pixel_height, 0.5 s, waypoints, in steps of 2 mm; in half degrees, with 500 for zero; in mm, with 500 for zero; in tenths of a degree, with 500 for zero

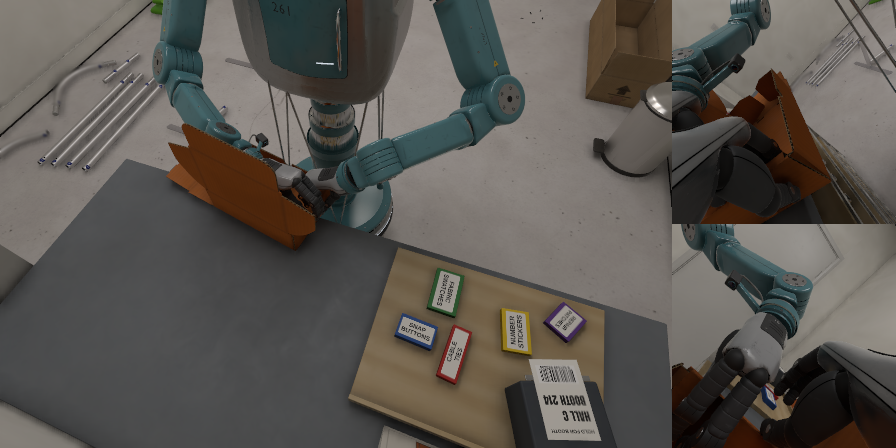R -69 637 429, 49 79 -38, 69 -61 -39, 28, tips 15 26 124, 21 69 125, 4 69 125. L -53 702 489, -11 99 -4, 94 10 -32, 3, tips 13 -38 124, 22 -54 124, 5 -58 125. Base. Camera 1499, -2 85 53, 100 3 0

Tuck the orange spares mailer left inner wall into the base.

R310213425501500501521t499479501i500500500m500499500 L320204398500500500497t507484494i499509496m499508496 B500500500
